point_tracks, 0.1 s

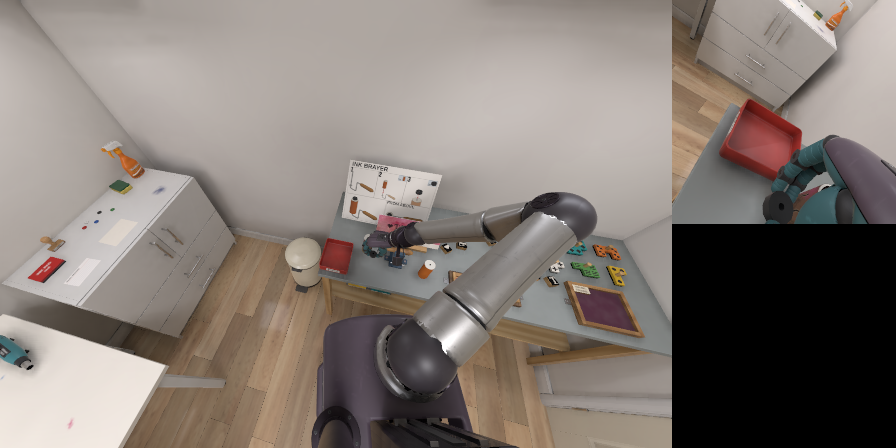R 152 121 925, 0 56 83, -91 -34 24, 22, tips 15 28 124, 23 65 125, 6 64 125, -10 42 56, -22 42 51. Camera 962, 0 -58 -81
0: (376.8, 237.6, 0.826)
1: (377.3, 254.6, 0.920)
2: (367.5, 250.8, 0.930)
3: (0.015, 0.028, 0.124)
4: (0.023, 0.065, 0.125)
5: (0.006, 0.064, 0.125)
6: (-0.010, 0.042, 0.056)
7: (-0.022, 0.042, 0.051)

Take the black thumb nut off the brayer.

0: (376.2, 243.5, 0.837)
1: (374.7, 259.7, 0.931)
2: (369.8, 255.5, 0.942)
3: (0.016, 0.044, 0.120)
4: (0.022, 0.058, 0.123)
5: (0.006, 0.057, 0.122)
6: (-0.011, 0.042, 0.056)
7: (-0.021, 0.042, 0.051)
